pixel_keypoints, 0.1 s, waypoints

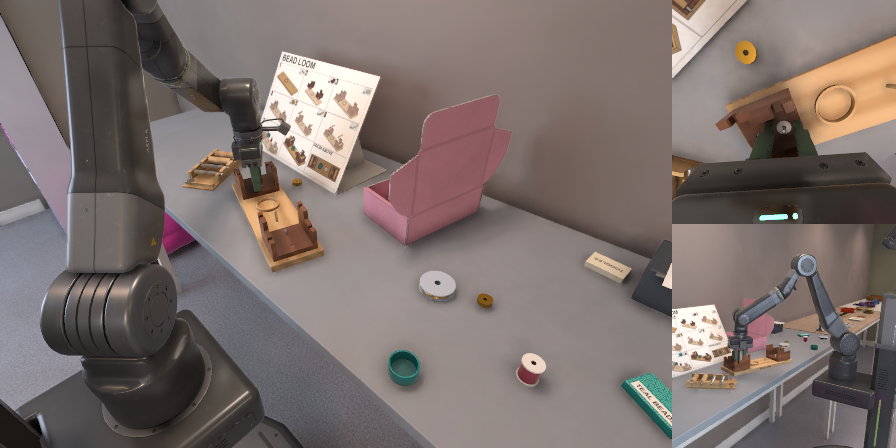R -204 -107 950, 3 80 59, 14 58 -80, 28. Base. Camera 514, -3 -80 -59

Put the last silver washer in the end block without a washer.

R410351475420412477419425476 B500500500
